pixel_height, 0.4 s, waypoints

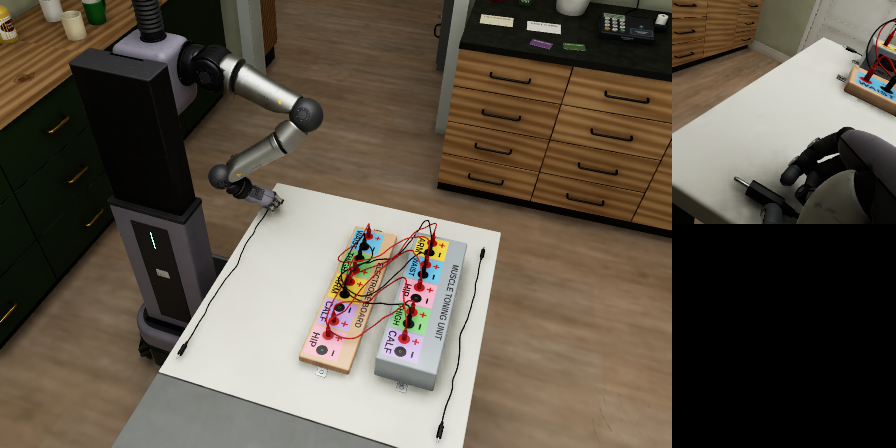R -187 1174 1306, 15 88 45, 95 0 -31, 10, tips 14 23 90, 14 56 91, 5 37 62, -8 34 56. Base. Camera 1185, 0 69 72, 100 -1 0

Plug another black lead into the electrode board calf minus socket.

R271203000500500500501t500500501i500500500m500499499r500500500 B500500500
